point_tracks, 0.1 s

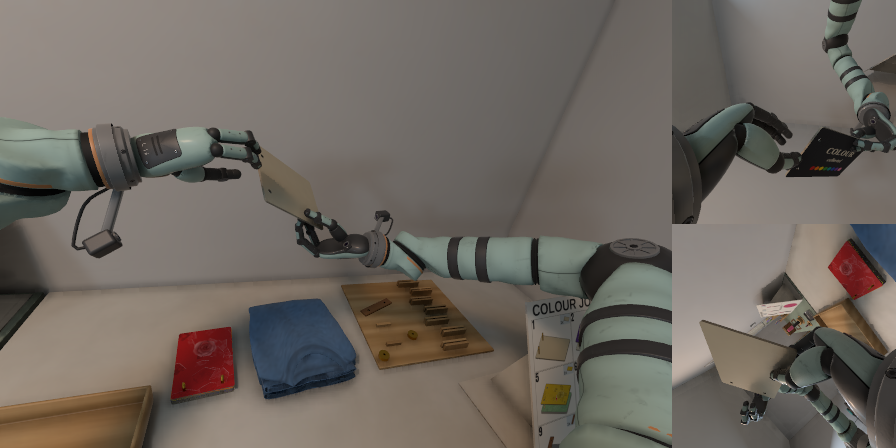R -49 -10 478, -57 -65 -50, -81 55 20, 0, tips 13 33 104, 20 42 105, 4 45 105. L -119 -73 378, 45 3 89, -82 41 39, 22, tips 13 -22 104, 18 -57 105, 4 -57 105. Base. Head -40 15. Camera 547, 15 -89 -43
0: (345.7, 260.2, 0.538)
1: (310.0, 213.2, 0.476)
2: (300.2, 220.1, 0.480)
3: (0.013, 0.033, 0.104)
4: (0.020, 0.042, 0.105)
5: (0.004, 0.045, 0.105)
10: (146.5, 139.2, 0.270)
11: (230.8, 173.7, 0.386)
12: (253.4, 157.7, 0.369)
13: (0.013, -0.022, 0.104)
14: (0.018, -0.057, 0.105)
15: (0.004, -0.057, 0.105)
base: (0.000, 0.000, 0.000)
head: (-0.699, 0.262)

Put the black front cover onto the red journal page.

0: (345.7, 260.3, 0.538)
1: (310.1, 213.3, 0.476)
2: (300.3, 220.1, 0.480)
3: (0.018, 0.052, 0.096)
4: (0.017, 0.031, 0.100)
5: (0.004, 0.039, 0.102)
10: (164.6, 143.1, 0.285)
11: (241.5, 174.9, 0.399)
12: (260.0, 161.8, 0.386)
13: (0.013, -0.026, 0.104)
14: (0.018, -0.054, 0.105)
15: (0.004, -0.053, 0.105)
head: (-0.697, 0.262)
